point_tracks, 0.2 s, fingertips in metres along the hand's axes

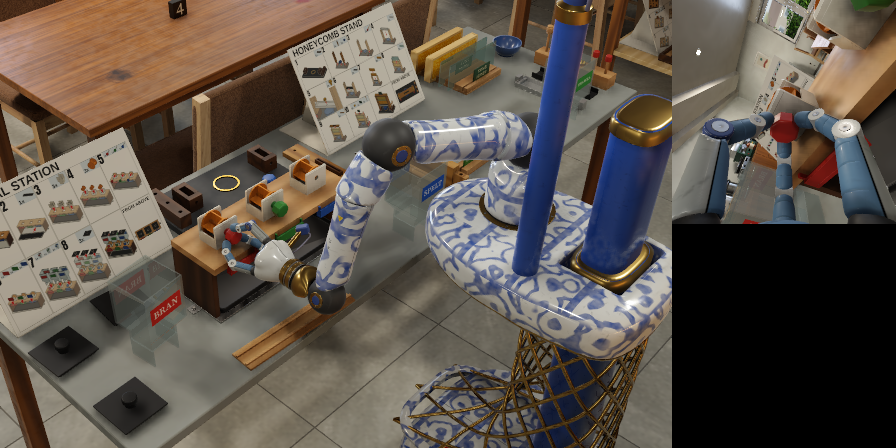R -208 27 1833, -76 -44 48, -10 80 59, 27, tips 0 -21 145, 18 11 145, -18 11 145. Base. Camera 1342, 1 -79 -62
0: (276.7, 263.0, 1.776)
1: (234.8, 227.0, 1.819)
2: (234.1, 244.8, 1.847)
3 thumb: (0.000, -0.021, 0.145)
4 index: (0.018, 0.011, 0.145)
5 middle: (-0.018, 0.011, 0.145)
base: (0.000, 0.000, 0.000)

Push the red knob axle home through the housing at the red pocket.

0: (276.6, 262.5, 1.776)
1: (234.7, 229.3, 1.824)
2: (234.2, 241.6, 1.843)
3 thumb: (0.000, -0.004, 0.137)
4 index: (-0.006, 0.000, 0.132)
5 middle: (0.004, -0.001, 0.132)
